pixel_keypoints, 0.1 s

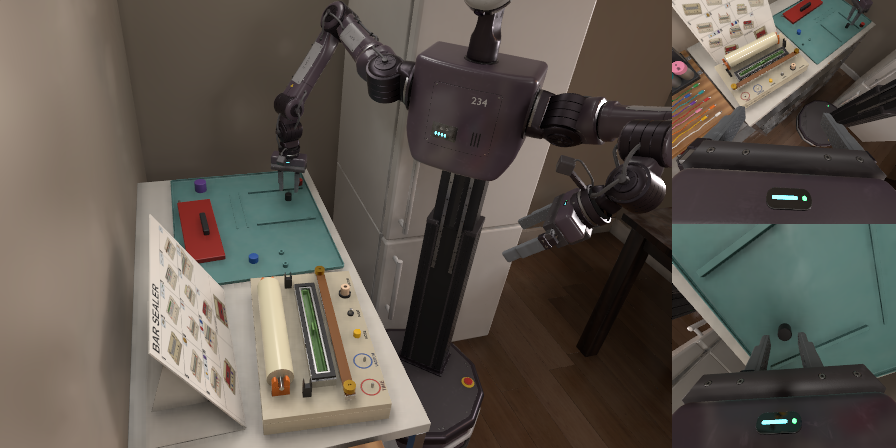R -157 -122 1736, -6 82 57, -99 -12 7, 39. L 334 25 952, -63 39 67, 49 -47 73, 110. Base. Camera 1830, 6 -82 -57

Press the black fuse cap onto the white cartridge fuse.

R453405507461454507444451507 L743479500688494500672546500 B500500500
